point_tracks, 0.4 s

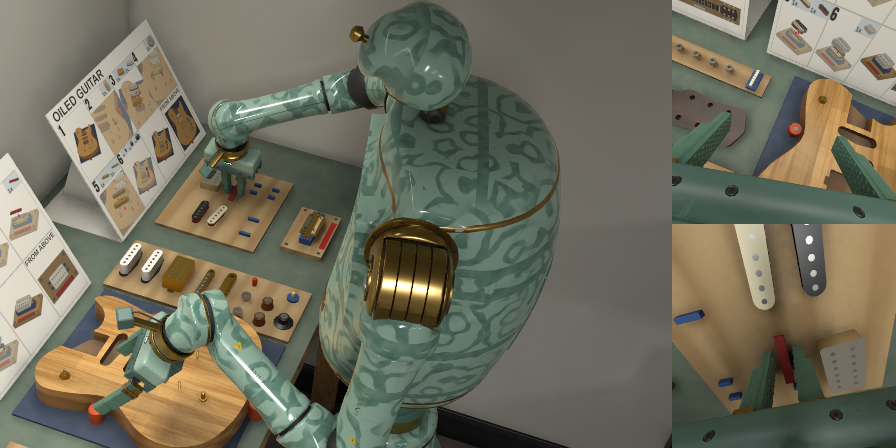R -219 -76 2120, -5 63 77, -94 -29 18, 21. L -341 235 1514, -73 48 49, 11 -62 77, 110. Base. Camera 1341, 11 -76 -64
0: (231.6, 149.8, 2.027)
1: (242.2, 190.7, 2.116)
2: (224.9, 185.4, 2.124)
10: (164.1, 343.2, 1.455)
11: (125.8, 345.3, 1.564)
12: (101.7, 408.1, 1.464)
base: (0.000, 0.000, 0.000)

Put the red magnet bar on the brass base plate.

0: (231.7, 150.0, 2.028)
1: (237.8, 189.5, 2.119)
2: (229.3, 186.9, 2.122)
10: (164.2, 343.1, 1.455)
11: (125.9, 345.2, 1.564)
12: (101.7, 408.0, 1.464)
